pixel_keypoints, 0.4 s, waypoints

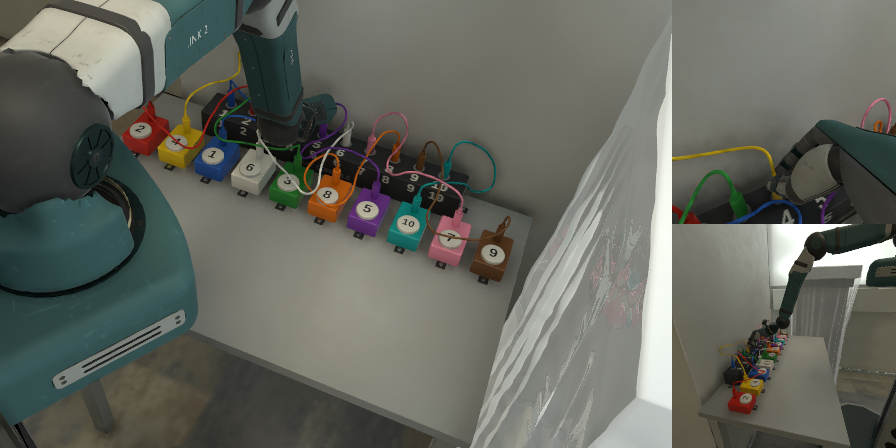R -66 -214 1292, -38 -3 93, 89 -28 35, 0, tips 17 38 125, 17 56 126, 6 44 64. Base. Camera 1653, 9 -66 -75

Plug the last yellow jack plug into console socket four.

R490318476455336474481327483t498475500i498525499m500499510 B500500500
